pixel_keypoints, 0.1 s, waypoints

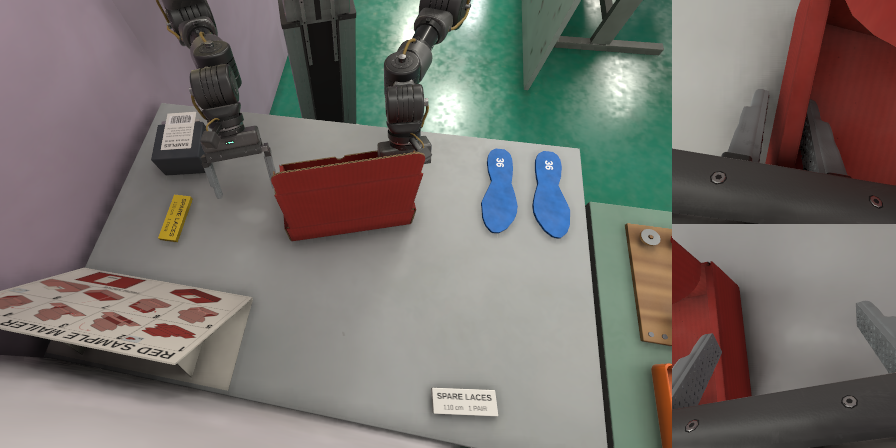R -195 -80 785, 16 86 49, -98 19 -2, 110. L 162 -85 866, 11 76 64, -99 15 0, 26. Base. Camera 798, -6 -40 -92

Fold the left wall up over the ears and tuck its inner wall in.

R393362501 L566375494554447493580441493 B500500500
